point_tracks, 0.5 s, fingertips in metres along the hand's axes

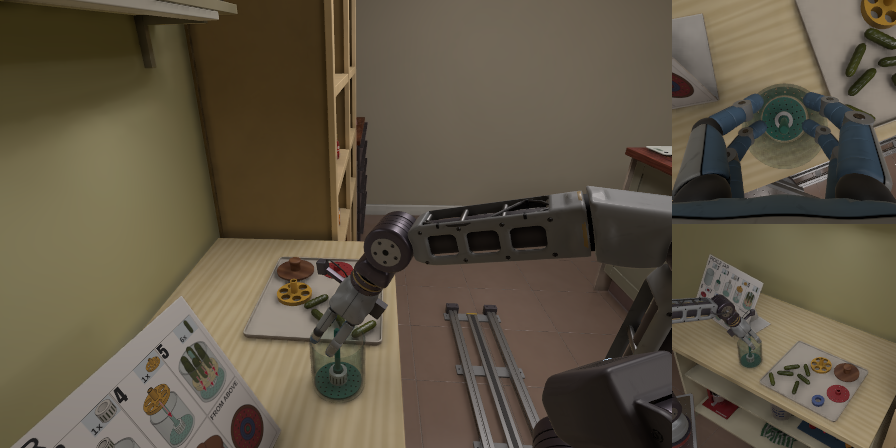R -9 208 747, -39 72 57, 44 -40 81, 43, tips 18 -30 146, 18 29 147, -18 30 149, -18 -30 149. Base. Camera 626, -3 -91 -42
0: (357.0, 292.9, 0.679)
1: (322.8, 342.6, 0.721)
2: (337.7, 322.0, 0.772)
3 thumb: (0.018, -0.030, 0.146)
4 index: (0.018, 0.029, 0.147)
5 middle: (-0.018, 0.030, 0.149)
6 ring: (-0.018, -0.030, 0.149)
base: (0.000, 0.000, 0.000)

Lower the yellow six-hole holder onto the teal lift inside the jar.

0: (354.4, 278.2, 0.677)
1: (321.4, 327.2, 0.723)
2: (334.6, 310.4, 0.767)
3 thumb: (0.018, -0.026, 0.146)
4 index: (0.018, 0.025, 0.147)
5 middle: (-0.018, 0.023, 0.147)
6 ring: (-0.018, -0.023, 0.147)
